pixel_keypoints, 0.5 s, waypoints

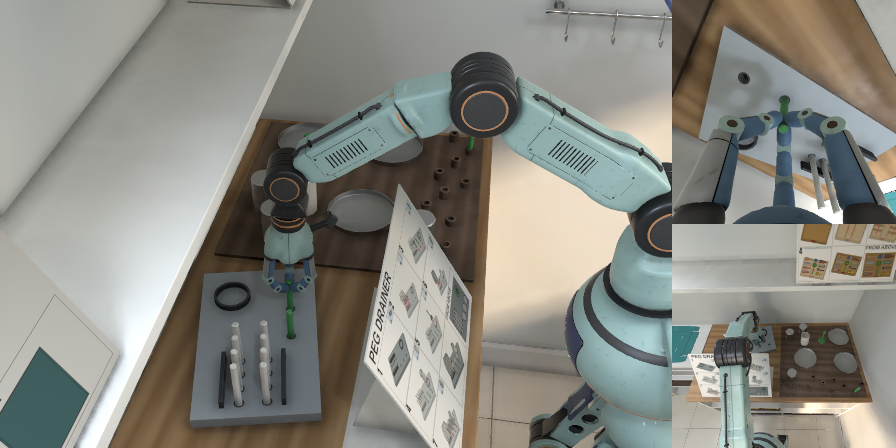R -86 112 1532, -2 76 65, 6 65 -76, 5, tips 0 -11 144, 8 5 143, -10 6 144. Base. Camera 1148, -2 -77 -64

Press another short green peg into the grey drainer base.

R453530510454589513454612505t500523484i473486478m528481474 B500500500
